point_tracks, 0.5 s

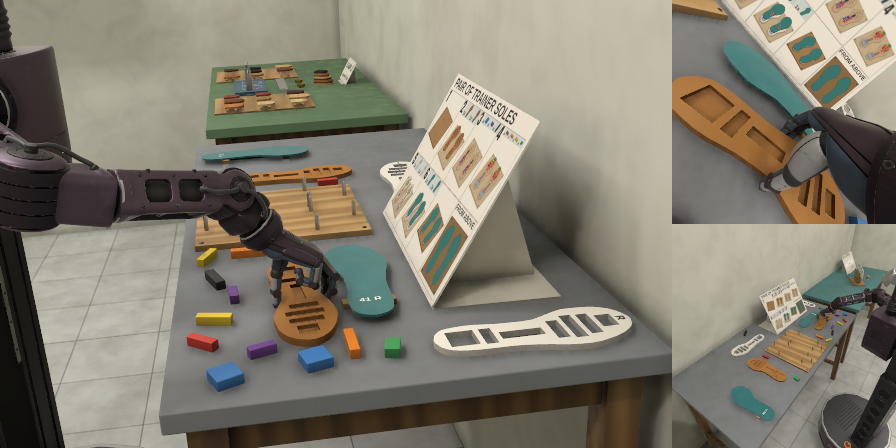R -50 108 1140, 5 94 34, 97 -13 21, 60, tips 13 2 105, 20 73 106, 5 75 105, -8 33 50, -18 33 45. Base. Camera 502, -5 -94 -34
0: (295.8, 219.6, 1.099)
1: (274.8, 299.4, 1.132)
2: (327.3, 291.4, 1.149)
3: (0.013, 0.002, 0.105)
4: (0.020, 0.073, 0.106)
5: (0.005, 0.075, 0.105)
6: (-0.008, 0.033, 0.050)
7: (-0.018, 0.033, 0.045)
base: (0.000, 0.000, 0.000)

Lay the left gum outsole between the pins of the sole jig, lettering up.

0: (291.0, 184.6, 1.078)
1: (274.9, 266.2, 1.112)
2: (317.8, 259.8, 1.127)
3: (0.014, 0.030, 0.103)
4: (0.019, 0.059, 0.105)
5: (0.005, 0.061, 0.103)
6: (-0.008, 0.034, 0.048)
7: (-0.018, 0.034, 0.044)
